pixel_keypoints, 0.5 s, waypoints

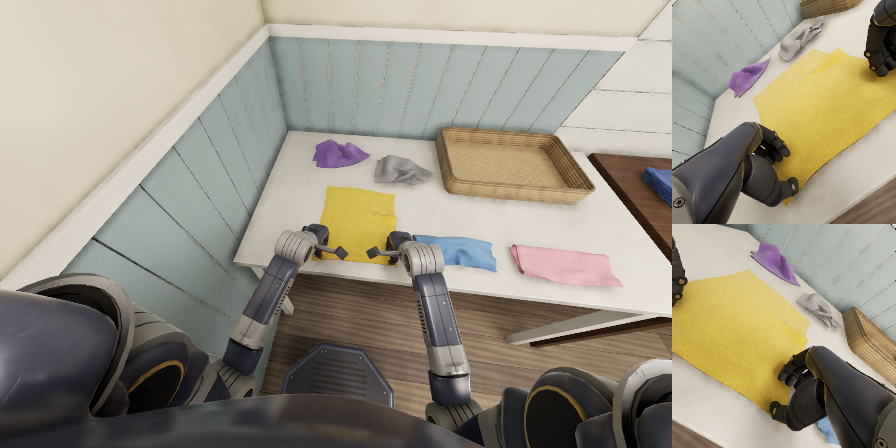R 174 98 716, -4 55 83, 9 -83 55, 31, tips 15 24 124, 21 69 125, 4 70 125, -13 70 122, -28 72 109. L -45 80 728, 4 56 83, -22 81 -54, 31, tips 15 -24 124, 21 -70 126, 4 -70 125, -13 -71 122, -27 -72 109. Base. Head 8 55. Camera 662, 0 -57 -82

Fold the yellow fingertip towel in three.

R563518506553558502553533509t500500500i500500500m500500500r500500500l500500500 L481507508483545511487529503t500500500i500500500m500500499r500499500l500500500 B500500500 E500500
